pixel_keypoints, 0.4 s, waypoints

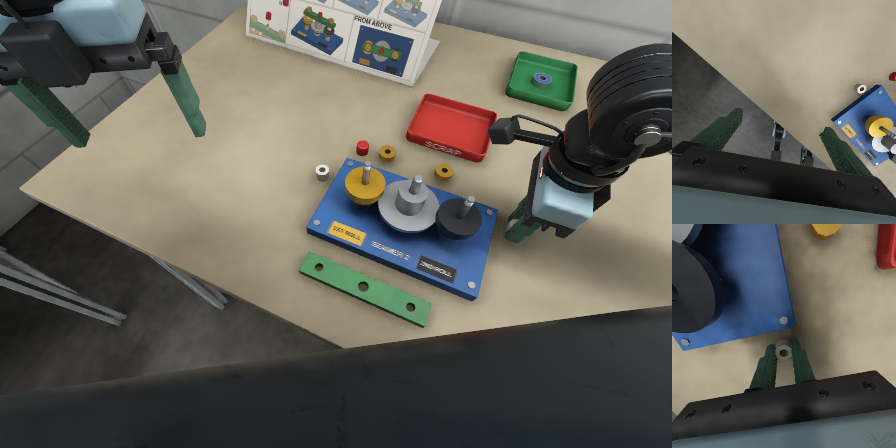R 262 3 438, 1 51 86, 42 -79 46, 21. L -205 -100 312, 0 50 86, 99 -11 6, 110. Camera 405, 0 -50 -86

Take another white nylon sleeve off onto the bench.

R728428522673528510679483524 L203153499365345501236364498
